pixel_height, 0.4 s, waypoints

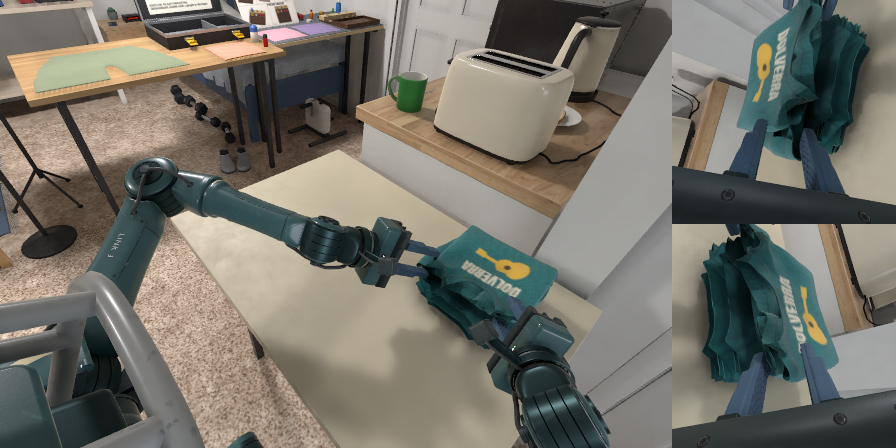R 289 462 308, 21 40 89, 34 -89 32, 34. L 178 461 416, 90 40 15, -33 89 -32, 34. Base. Camera 553, 2 67 74, 100 -3 0

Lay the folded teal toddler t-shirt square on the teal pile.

R507330091500500500501 L411264094
